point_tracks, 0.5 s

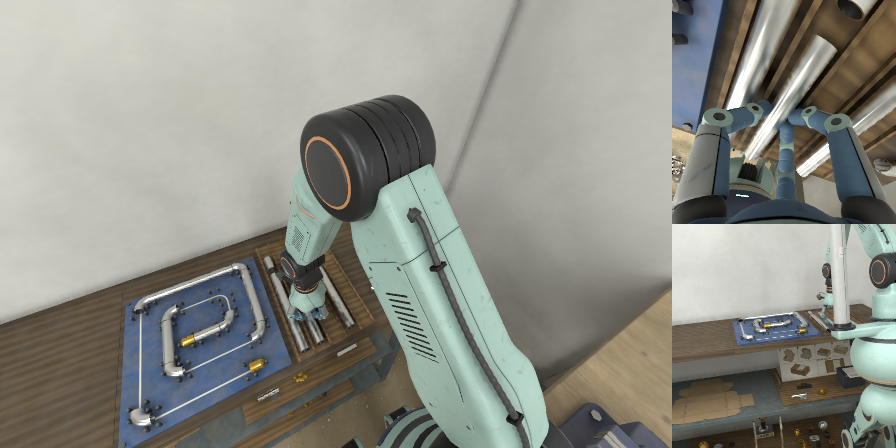R -72 250 741, 0 71 71, 89 -32 33, 18, tips 0 -25 147, 8 10 143, -9 10 143. Base. Camera 1528, 0 -70 -71
0: (306.2, 289.2, 0.656)
1: (303.1, 314.7, 0.735)
2: (315.6, 308.8, 0.748)
3: (0.000, -0.025, 0.147)
4: (0.008, 0.010, 0.143)
5: (-0.009, 0.010, 0.143)
base: (0.000, 0.000, 0.000)

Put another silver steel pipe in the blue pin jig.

0: (305.3, 285.9, 0.644)
1: (304.9, 310.9, 0.726)
2: (312.4, 307.3, 0.733)
3: (0.000, -0.012, 0.142)
4: (0.003, 0.002, 0.139)
5: (-0.003, 0.002, 0.139)
